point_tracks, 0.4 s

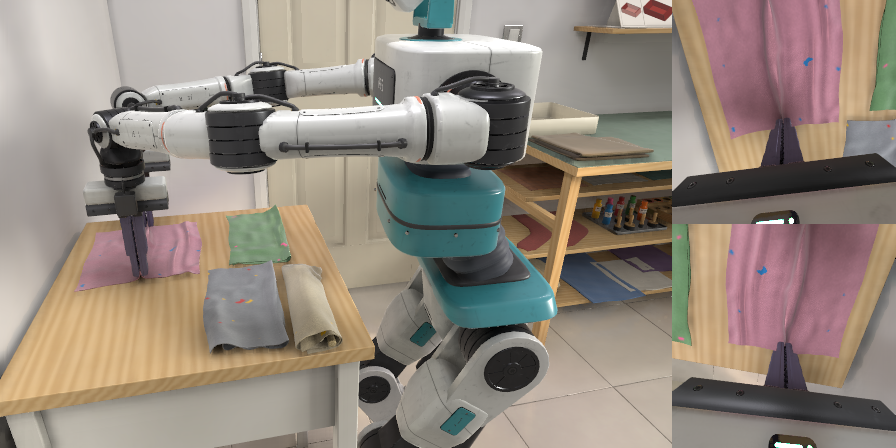R -423 -8 1099, -1 91 41, -96 11 -27, 2. L -360 80 903, -1 91 41, 96 -10 26, 2. Base. Camera 1270, 0 -91 -41
0: (138.0, 167.9, 1.050)
1: (151.4, 218.7, 1.102)
2: (140.9, 219.8, 1.096)
10: (128.8, 206.2, 0.854)
11: (145.5, 265.8, 0.906)
12: (132.7, 267.4, 0.900)
base: (0.000, 0.000, 0.000)

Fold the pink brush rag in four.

0: (137.5, 150.8, 1.037)
1: (148.9, 203.3, 1.088)
2: (139.2, 203.9, 1.083)
10: (126.7, 186.4, 0.839)
11: (141.4, 248.5, 0.890)
12: (129.6, 249.5, 0.885)
